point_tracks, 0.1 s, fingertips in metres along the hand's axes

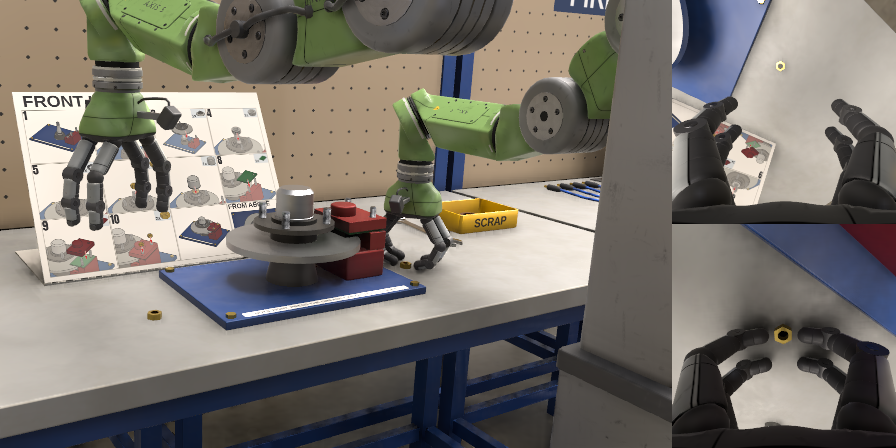R 124 72 1273, -4 97 24, -91 -13 39, 28, tips 18 -22 131, 18 22 131, -18 22 131, -18 -22 131. L -277 -21 959, -5 97 24, -45 19 -87, 105, tips 19 61 147, 18 -60 147, -18 -61 147, -18 61 147. Base. Camera 364, 5 -97 -24
0: (412.4, 196.1, 1.244)
1: (421.2, 267.2, 1.263)
2: (394.6, 262.8, 1.282)
3 thumb: (0.018, -0.022, 0.131)
4 index: (0.018, 0.022, 0.131)
5 middle: (-0.018, 0.022, 0.131)
6 ring: (-0.018, -0.022, 0.131)
10: (117.3, 113.0, 0.930)
11: (83.0, 215.8, 0.904)
12: (151.4, 199.1, 1.013)
13 thumb: (0.019, 0.061, 0.147)
14 index: (0.018, -0.060, 0.147)
15 middle: (-0.018, -0.061, 0.147)
16 ring: (-0.018, 0.061, 0.147)
base: (0.000, 0.000, 0.000)

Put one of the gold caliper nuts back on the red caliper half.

0: (412.5, 197.0, 1.243)
1: (421.4, 268.2, 1.262)
2: (394.5, 263.7, 1.281)
3 thumb: (0.018, -0.022, 0.130)
10: (117.3, 113.0, 0.930)
11: (82.8, 215.9, 0.904)
12: (151.4, 199.1, 1.013)
15 middle: (-0.018, -0.062, 0.147)
base: (0.000, 0.000, -0.001)
